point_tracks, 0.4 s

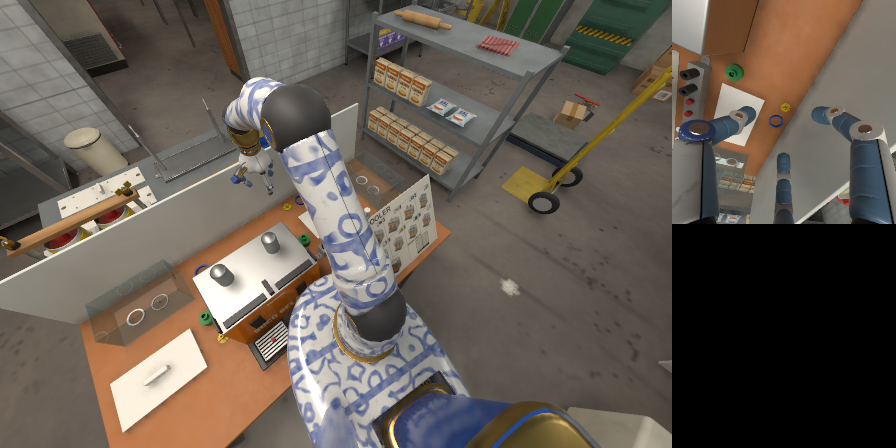R -245 -140 797, -4 47 88, -60 -72 36, 72, tips 0 -44 147, 38 22 147, -38 21 147. Base. Camera 878, 0 -55 -84
0: (252.5, 155.6, 0.691)
1: (268.9, 190.5, 0.781)
2: (255.6, 172.7, 0.814)
3: (0.000, -0.044, 0.147)
4: (0.038, 0.022, 0.147)
5: (-0.038, 0.021, 0.147)
base: (0.000, 0.000, 0.000)

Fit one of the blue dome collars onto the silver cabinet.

0: (273.6, 155.9, 0.787)
1: (286.5, 187.1, 0.876)
2: (273.4, 171.6, 0.909)
3: (0.000, -0.045, 0.147)
5: (-0.038, 0.022, 0.147)
